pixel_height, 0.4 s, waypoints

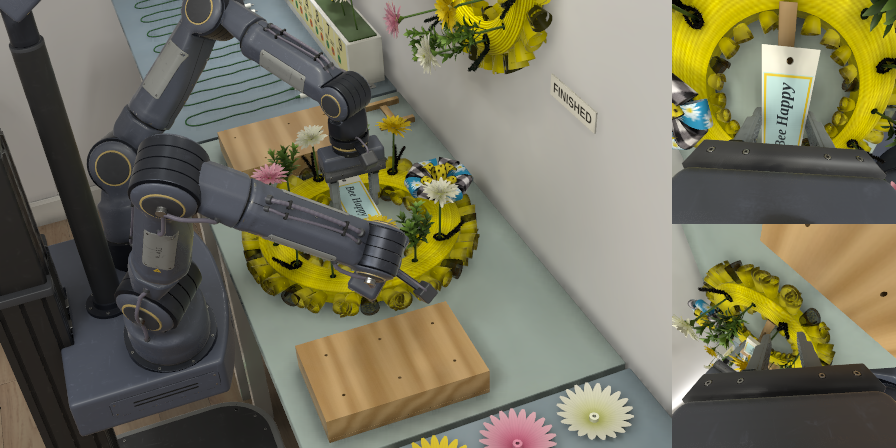R -33 1033 1207, -3 74 67, -57 54 -62, 37. L -69 1048 1424, -1 100 0, -96 -1 -29, 59. Base. Camera 1136, -6 61 79, 99 10 0

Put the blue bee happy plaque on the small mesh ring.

R378270104500500500500 L355206075500496499491 B501500499
